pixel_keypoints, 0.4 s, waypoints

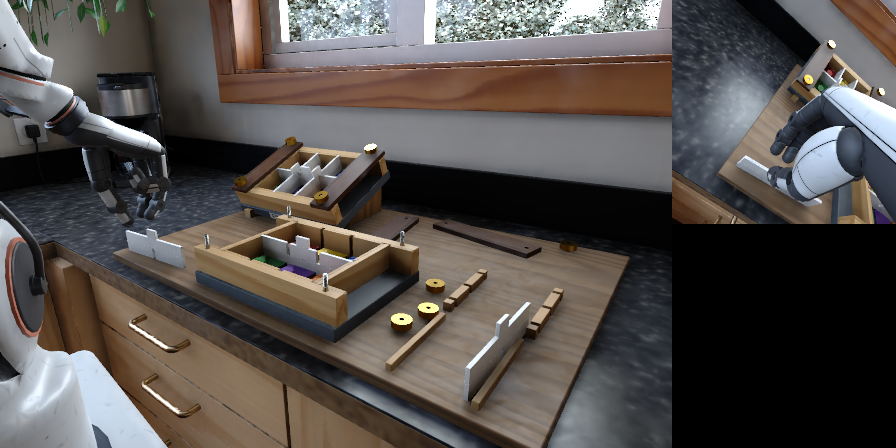R -364 -21 815, 7 93 37, 56 -34 75, 15, tips 22 48 177, 33 84 178, 9 84 178, -14 58 94, -30 56 85. Base. Camera 334, -3 -94 -33

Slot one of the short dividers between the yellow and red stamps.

R289420519294520516314509520t500500500i500500500m500500500r500500500l500500501 B500500500
